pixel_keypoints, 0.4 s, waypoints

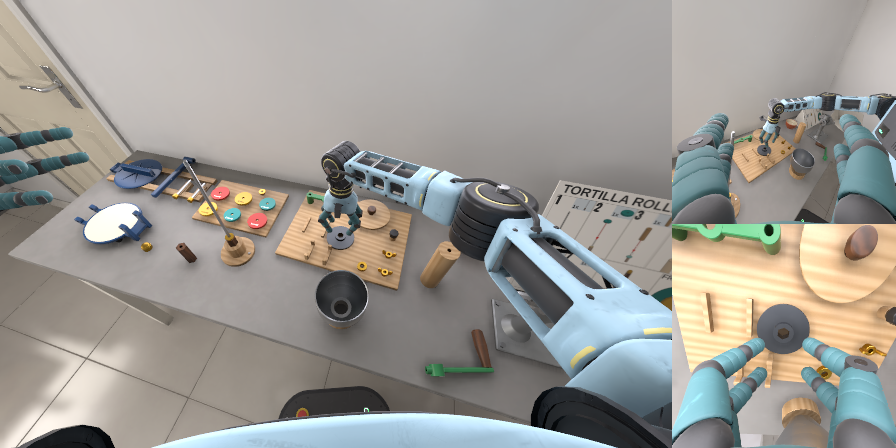R 13 3 713, 0 63 78, 98 14 -12, 38, tips 19 -27 131, 19 27 131, -19 27 131, -19 -27 131. L -369 -80 324, 91 -27 30, 40 54 -74, 112, tips 19 66 131, 19 -66 131, -19 -66 131, -19 66 131. Base. Camera 1441, 0 -61 -79

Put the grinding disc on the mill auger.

R506458506496508490515497521t500501500i500500500m500500500r500500500 L112438500 B500500500
